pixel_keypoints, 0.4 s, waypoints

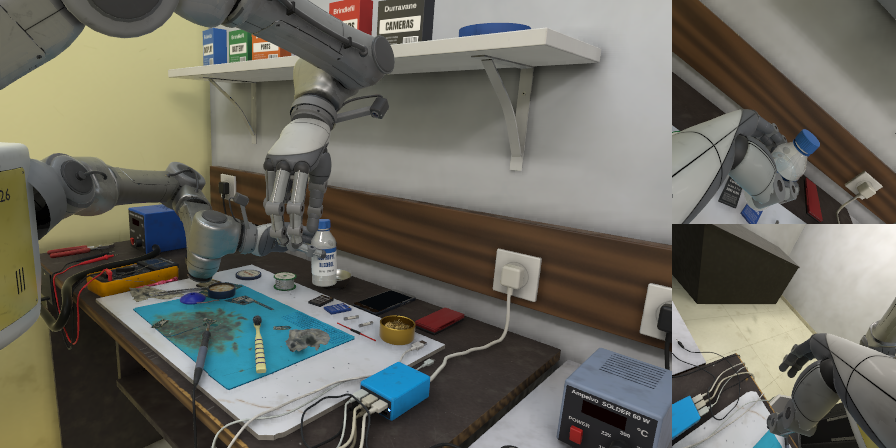R -43 7 622, -2 98 21, -36 19 -92, 63, tips 12 12 134, 26 91 135, 6 91 135, -11 43 71. L -24 51 977, 91 34 -22, -29 19 -94, 42, tips 14 -21 134, 25 -78 135, 6 -80 135, -12 -81 132. Camera 1163, 3 -98 -22

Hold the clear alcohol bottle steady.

R471383503498515475439524534t500500500i500500500m500500500r500500500 L447521417492562398503554385t501467490i499518496m500511497r500505499
